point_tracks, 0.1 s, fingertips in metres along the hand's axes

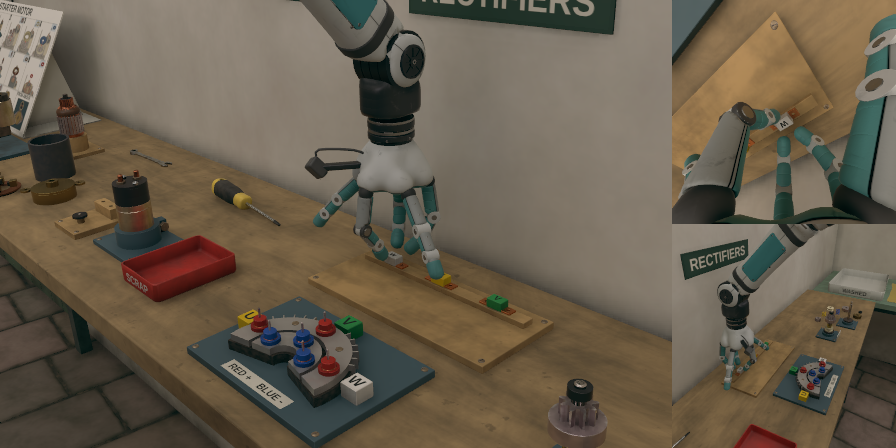R 78 28 1038, 5 92 40, 77 -29 57, 27, tips 0 -21 146, 113 -37 129, 13 18 146, -13 17 146, -112 -36 130. Camera 1309, -5 -92 -40
0: (390.9, 159.5, 0.990)
1: (380.2, 249.5, 1.024)
2: (405.4, 238.8, 1.051)
3 thumb: (0.000, -0.021, 0.146)
4 index: (0.113, -0.037, 0.129)
5 middle: (0.013, 0.018, 0.146)
6 ring: (-0.013, 0.017, 0.146)
7 little: (-0.112, -0.036, 0.130)

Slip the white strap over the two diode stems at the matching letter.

0: (390.9, 166.3, 0.993)
1: (380.3, 255.8, 1.028)
2: (405.5, 244.9, 1.055)
5 middle: (0.012, 0.017, 0.147)
6 ring: (-0.013, 0.017, 0.147)
7 little: (-0.113, -0.036, 0.130)
